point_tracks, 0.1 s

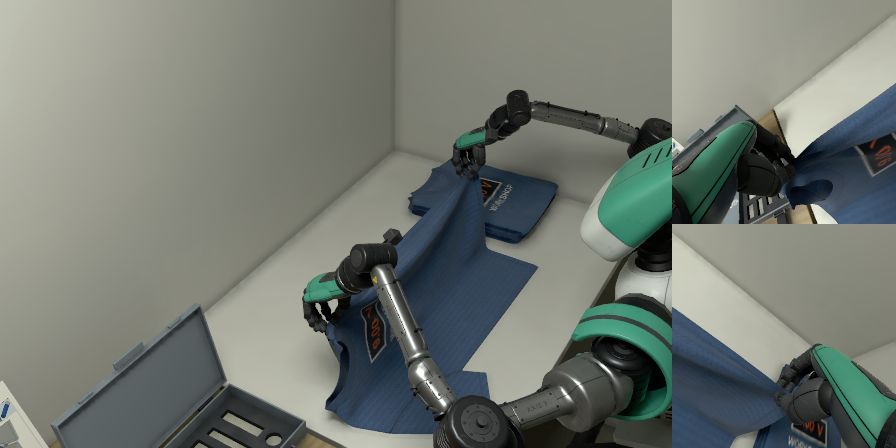R 316 -117 1953, 5 82 56, -84 -27 46, 2, tips 15 42 122, 19 59 125, 4 59 125, -12 53 122, -28 54 109. L -8 180 1538, 4 82 57, 84 28 -46, 0, tips 18 -43 123, 24 -59 127, 3 -57 126, -12 -49 122, -27 -51 109. Base. Camera 1255, -4 -82 -57
0: (469.8, 129.5, 1.885)
1: (471.6, 175.2, 1.948)
2: (463.2, 173.0, 1.958)
3: (0.015, 0.042, 0.122)
4: (0.019, 0.059, 0.125)
5: (0.004, 0.059, 0.125)
6: (-0.012, 0.053, 0.122)
7: (-0.028, 0.054, 0.109)
10: (327.5, 268.4, 1.470)
11: (335.2, 320.5, 1.534)
12: (326.3, 317.0, 1.543)
13: (0.018, -0.043, 0.123)
14: (0.024, -0.059, 0.127)
15: (0.003, -0.057, 0.126)
16: (-0.012, -0.049, 0.122)
17: (-0.027, -0.051, 0.109)
base: (0.000, 0.000, 0.000)

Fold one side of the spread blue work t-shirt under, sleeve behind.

0: (476.7, 126.3, 1.871)
1: (478.2, 172.4, 1.933)
2: (470.5, 170.4, 1.943)
3: (0.020, 0.073, 0.105)
4: (0.020, 0.038, 0.116)
5: (0.005, 0.048, 0.120)
7: (-0.027, 0.055, 0.109)
10: (335.6, 266.3, 1.456)
11: (343.3, 319.0, 1.519)
12: (334.2, 315.5, 1.528)
13: (0.021, -0.076, 0.104)
14: (0.019, -0.035, 0.115)
15: (0.004, -0.045, 0.120)
